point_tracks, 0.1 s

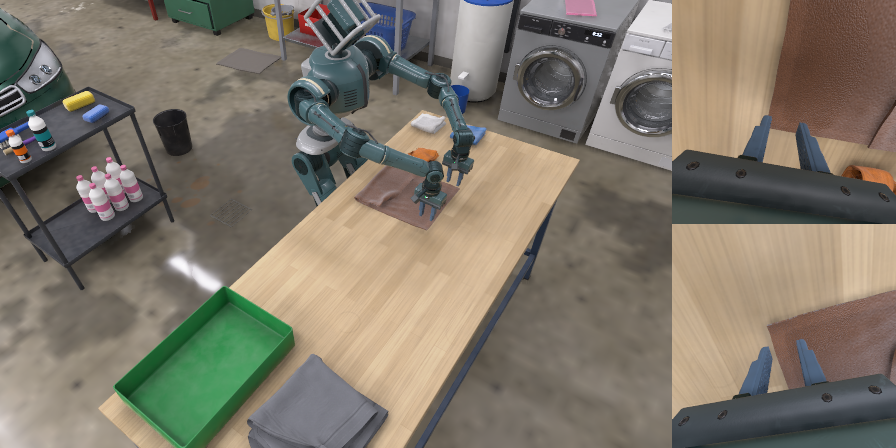R 344 -35 1875, 1 70 71, -81 -42 42, 33. L 479 -175 2012, -1 70 71, -81 -42 41, 33. Base. Camera 1350, -4 -72 -69
0: (429.9, 190.1, 1.789)
1: (432.2, 216.7, 1.864)
2: (419.8, 211.0, 1.886)
10: (458.2, 156.2, 1.927)
11: (446.9, 177.3, 2.023)
12: (458.8, 182.4, 2.001)
base: (0.000, 0.000, 0.000)

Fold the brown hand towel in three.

0: (430.3, 190.5, 1.790)
1: (433.0, 217.2, 1.863)
2: (420.5, 211.6, 1.886)
10: (458.5, 156.7, 1.928)
11: (447.7, 178.1, 2.023)
12: (459.6, 183.0, 2.001)
